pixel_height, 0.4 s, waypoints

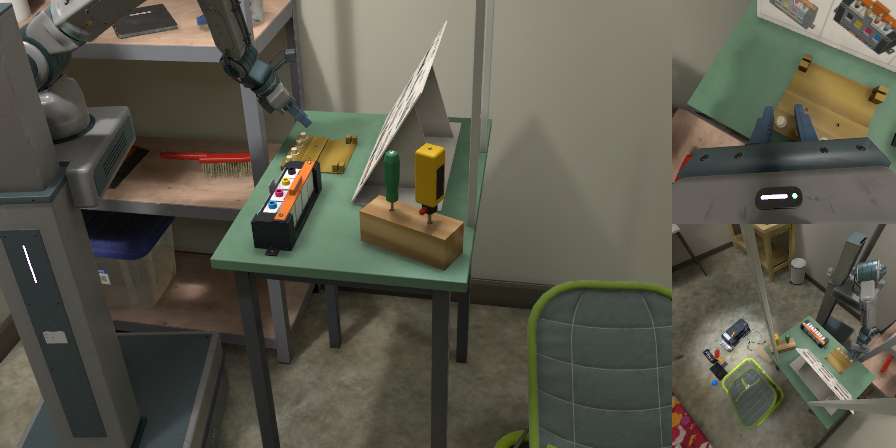R -126 785 1681, 58 79 19, 31 0 -95, 28. Base. Camera 856, -3 54 84, 100 6 0

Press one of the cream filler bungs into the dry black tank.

R302122057500498499500 B500500500
